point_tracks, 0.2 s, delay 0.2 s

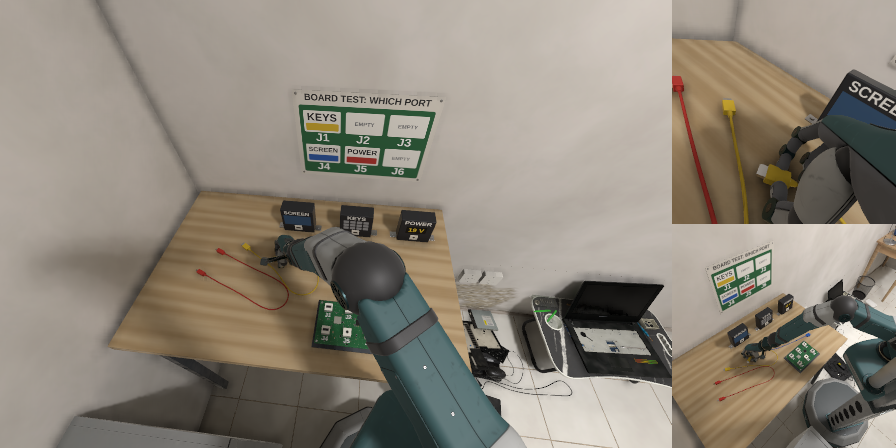R -186 117 912, -33 63 70, -14 -77 63, 4, tips 18 32 107, 24 59 109, 7 43 65. Base. Head 38 51. Camera 783, 0 -63 -77
0: (286.4, 236.5, 0.828)
1: (278.8, 261.2, 0.905)
2: (278.8, 255.2, 0.919)
3: (0.018, 0.032, 0.107)
4: (0.024, 0.059, 0.109)
5: (0.007, 0.043, 0.065)
base: (0.000, 0.000, 0.000)
head: (0.662, 0.883)

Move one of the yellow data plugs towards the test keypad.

0: (290.9, 230.4, 0.784)
1: (293.9, 260.1, 0.858)
2: (292.2, 255.5, 0.872)
3: (0.019, 0.044, 0.100)
4: (0.021, 0.045, 0.100)
5: (0.007, 0.044, 0.063)
